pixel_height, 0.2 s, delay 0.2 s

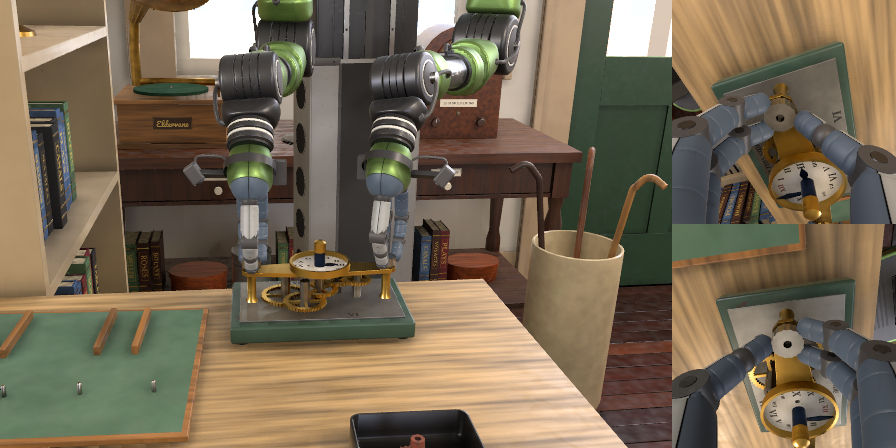R -105 347 881, 0 100 0, -6 0 100, 18, tips 0 -17 145, 12 18 146, -12 17 146. L 74 345 903, 0 100 -1, -29 -1 -96, 16, tips 0 17 145, 12 -19 147, -12 -15 146. Base. Camera 441, 1 32 95, 100 -2 0

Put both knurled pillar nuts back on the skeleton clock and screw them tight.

R252256094500500500514t500492500i500508500m500508500 L386253095500500500515t500508500i500492500m500489500 B500500500
